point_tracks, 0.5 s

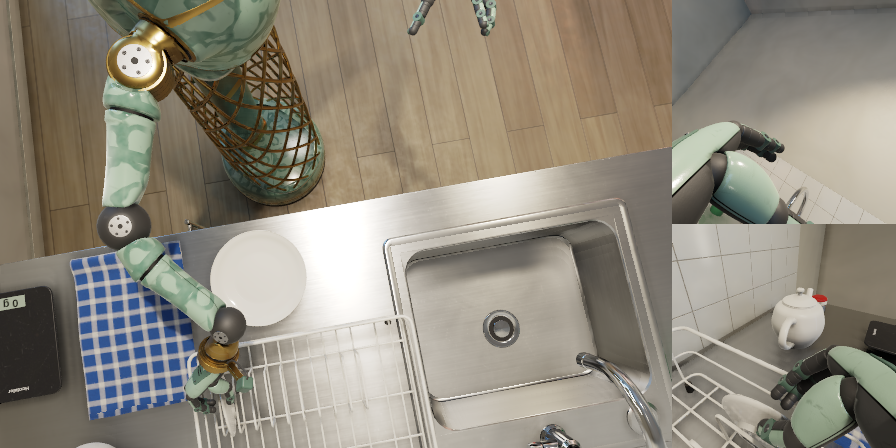R -206 318 838, 28 68 68, -94 35 3, 20, tips 13 23 104, 18 56 105, 4 56 105. L 157 -278 661, -19 97 -18, -91 -10 41, 81, tips 13 10 103, 18 -89 104, 3 -89 105. Camera 1006, 0 -12 -99
0: (186.2, 370.2, 0.757)
1: (229.7, 398.1, 0.838)
2: (208.7, 405.8, 0.839)
3: (0.013, 0.023, 0.104)
4: (0.018, 0.056, 0.105)
5: (0.004, 0.056, 0.105)
10: (459.4, -48.5, 0.683)
11: (412.3, 27.5, 0.682)
12: (484.3, 22.8, 0.641)
13: (0.013, 0.010, 0.103)
14: (0.018, -0.089, 0.104)
15: (0.003, -0.089, 0.105)

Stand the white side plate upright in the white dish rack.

0: (178.0, 361.7, 0.723)
1: (227.1, 390.4, 0.804)
2: (199.7, 401.1, 0.805)
3: (0.013, 0.016, 0.105)
4: (0.018, 0.062, 0.105)
5: (0.004, 0.063, 0.105)
10: (459.5, -48.4, 0.683)
11: (412.4, 27.6, 0.682)
12: (484.5, 22.8, 0.641)
